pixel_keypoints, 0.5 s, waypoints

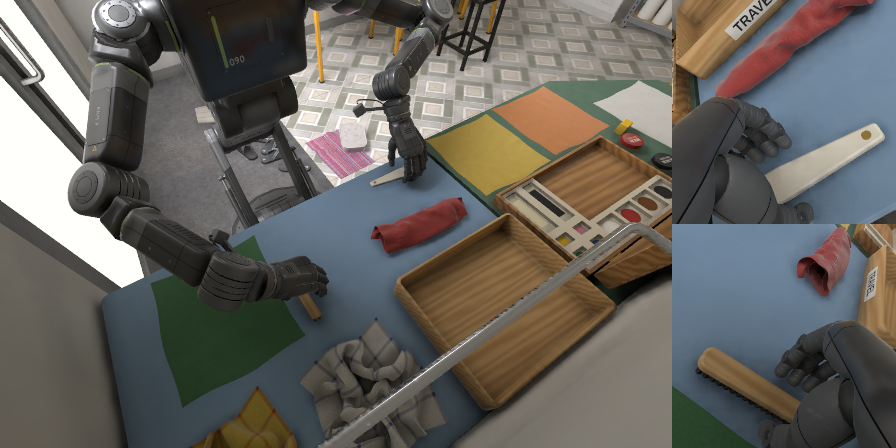R -78 135 676, 2 57 82, 82 -47 31, 41, tips 15 19 124, 21 75 126, 4 75 125, -13 75 122, -27 77 109. L 174 -147 883, 2 57 82, -48 -72 51, 53, tips 15 -13 125, 21 -81 126, 4 -81 126, -13 -82 122, -28 -84 109. Base. Camera 663, -2 -57 -82

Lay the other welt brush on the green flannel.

R454556509452606509473586506t500503500i500498500m500498500r500498500l500498500 L569370506555410503569432508t500497500i500502500m501502500r500502500l500502500 B500500500
